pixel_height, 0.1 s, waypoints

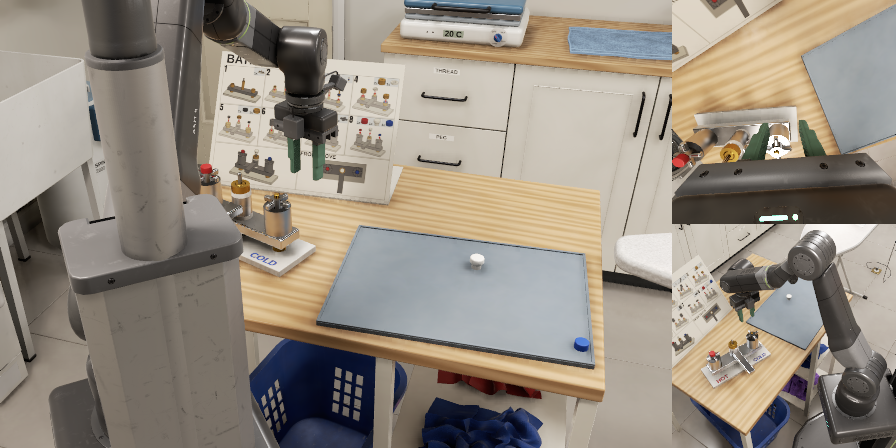R -57 573 1171, -1 100 0, 81 1 -59, 42. Base. Camera 737, 0 51 86, 100 0 0

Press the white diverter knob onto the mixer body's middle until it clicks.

R333177154499500499500 B500500500
